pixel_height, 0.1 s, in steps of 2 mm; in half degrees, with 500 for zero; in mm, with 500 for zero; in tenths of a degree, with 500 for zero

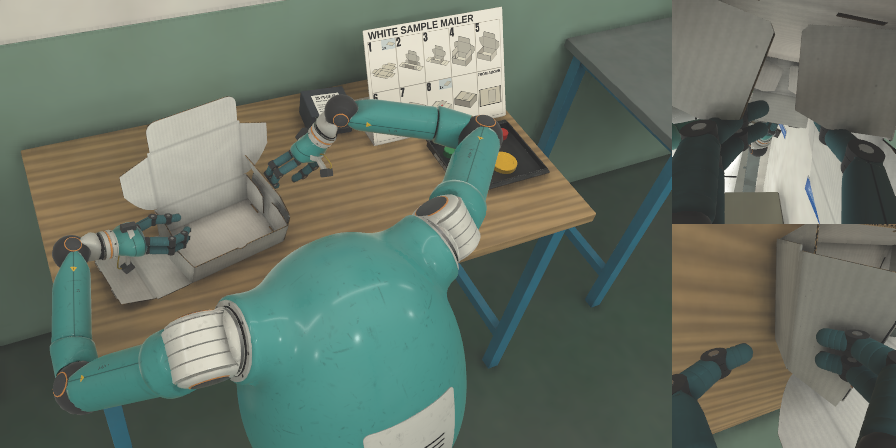R -6 1208 1192, -48 87 -7, -68 -42 -61, 54, tips 0 -36 134, 12 35 135, -12 35 135. L -226 1235 1052, 83 21 52, -55 13 82, 44, tips 0 38 152, 12 -22 147, -12 -23 146. Base. Camera 2123, 7 75 66, 100 -10 0

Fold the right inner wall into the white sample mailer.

R268188454502501498501t500500500i500500500m500500500 L178231438498500499504t500503500i500499500m500500500 B500500500
